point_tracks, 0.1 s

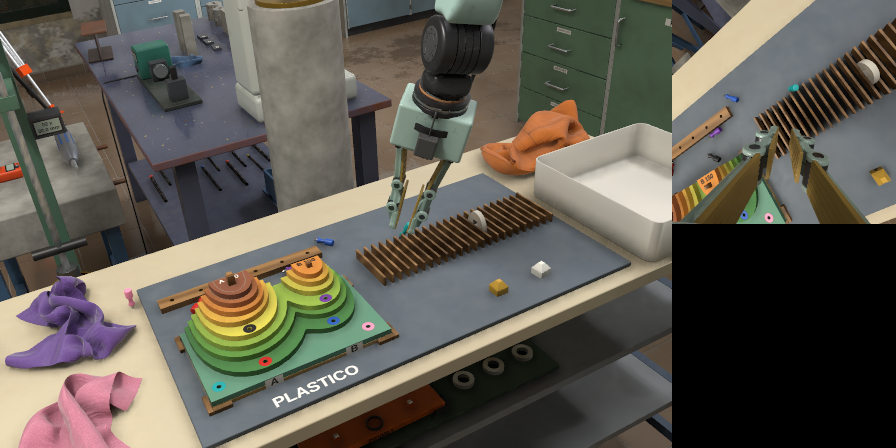R 126 -14 1214, -16 75 65, 95 29 -10, 20. Camera 751, -9 -85 -52
0: (420.4, 162.2, 1.136)
1: (393.8, 212.3, 1.216)
2: (415.2, 218.7, 1.211)

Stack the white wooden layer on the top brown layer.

0: (437.7, 154.6, 1.164)
1: (412.9, 208.2, 1.236)
2: (434.5, 211.7, 1.236)
